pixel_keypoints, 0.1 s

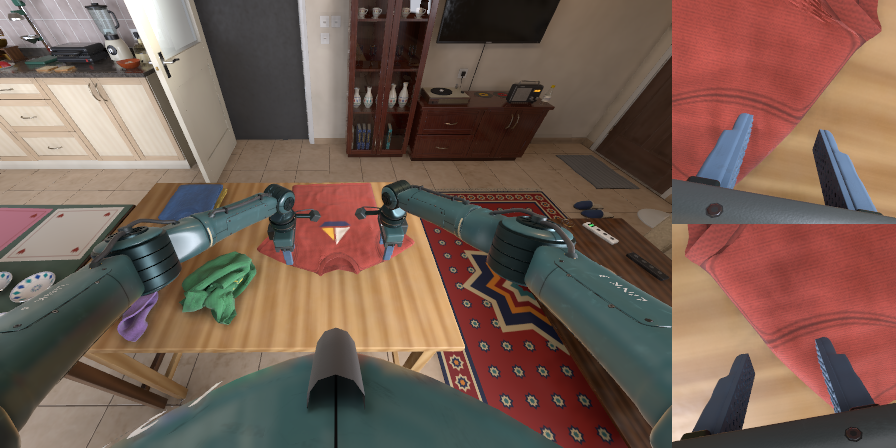R 149 74 753, 0 70 71, -5 -71 70, 51. L -137 87 742, 0 71 71, 5 71 -71, 50. Base. Head 0 45. Camera 1431, 0 -71 -71

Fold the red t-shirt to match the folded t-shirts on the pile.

R553497519549552518544525516 L449505517454559516456533515
